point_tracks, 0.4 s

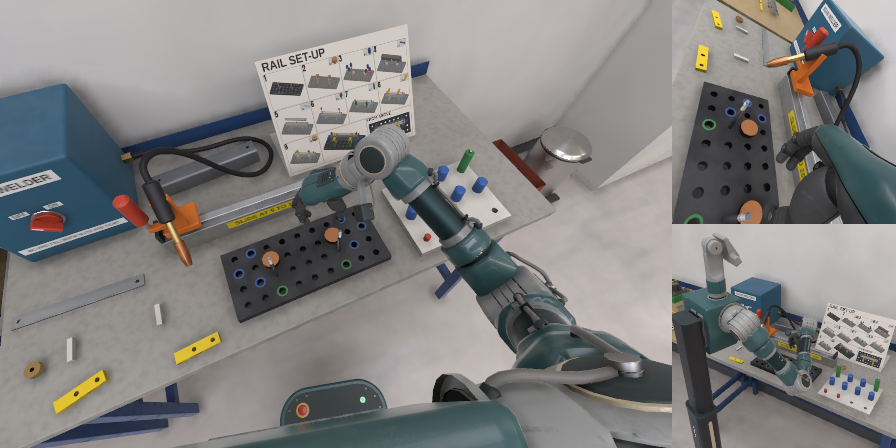R -31 -13 655, 1 51 86, -99 -10 7, 47, tips 15 16 124, 24 78 125, 6 78 125, -10 41 65, -22 40 59. Base. Head -9 59. Camera 701, 0 -51 -86
0: (317.1, 181.7, 0.551)
1: (336.1, 218.3, 0.652)
2: (304.9, 215.1, 0.657)
3: (0.015, 0.016, 0.124)
4: (0.024, 0.078, 0.125)
5: (0.006, 0.078, 0.125)
6: (-0.010, 0.041, 0.065)
7: (-0.022, 0.040, 0.059)
base: (0.000, 0.000, 0.000)
head: (-0.150, 1.035)

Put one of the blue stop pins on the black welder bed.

0: (369.7, 165.7, 0.569)
1: (380.1, 205.8, 0.667)
2: (350.1, 199.1, 0.677)
5: (0.006, 0.077, 0.125)
7: (-0.021, 0.039, 0.059)
